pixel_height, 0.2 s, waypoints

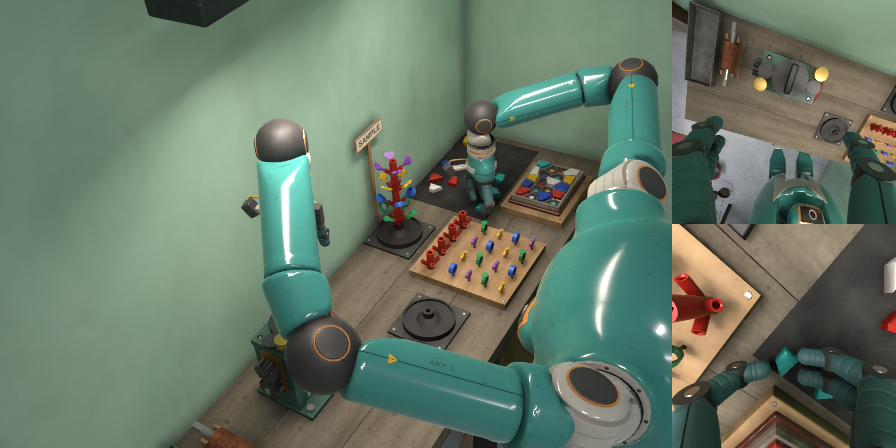R 198 1064 1321, 0 100 1, -15 -1 99, 25, tips 0 -22 130, 12 21 131, -12 21 131. L -143 772 842, 0 100 0, 34 0 94, 126, tips 0 75 145, 12 -74 147, -12 -74 147. Base. Camera 1080, -8 63 77, 99 13 0

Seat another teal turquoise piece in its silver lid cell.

R480205013500500500497t500503500i500497500m500497500 L307268308 B500500500
